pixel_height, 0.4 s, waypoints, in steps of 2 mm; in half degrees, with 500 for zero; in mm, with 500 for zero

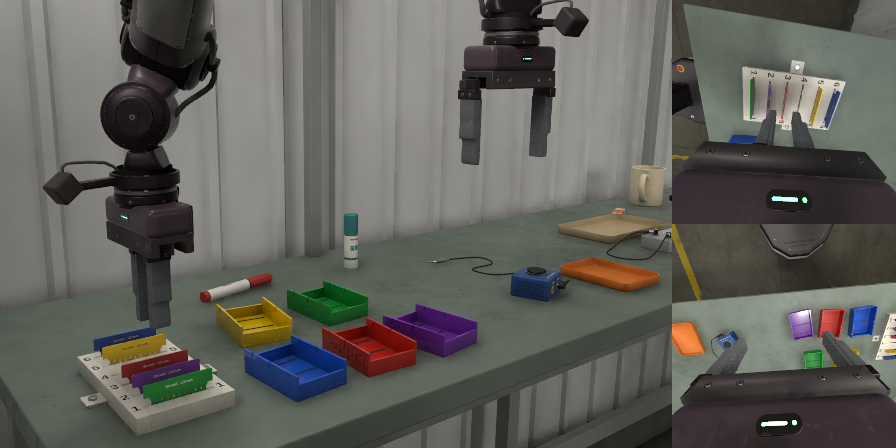R 203 98 851, 0 100 0, -81 0 -59, 110. L -194 256 719, 0 100 0, -63 0 78, 22. Camera 1198, 0 22 98, 100 0 0

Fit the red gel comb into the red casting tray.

R505149550500500500500 L154328461500505500500
